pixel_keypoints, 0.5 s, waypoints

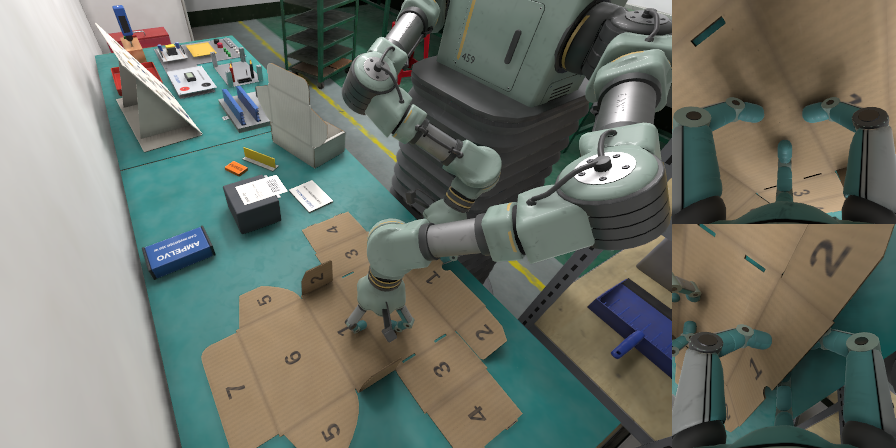R 199 75 807, -38 78 50, 77 -3 64, 31, tips 0 -23 133, 19 12 133, -21 12 133. L 81 200 715, -4 69 72, -84 37 -40, 47, tips 0 31 133, 28 -16 132, -28 -15 132. Base. Camera 655, 3 -69 -72

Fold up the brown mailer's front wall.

R586474439552539446565536442t500500500i502498500m500499499 L546600516524659513552634515t500501502i505500504m498500503 B500500500
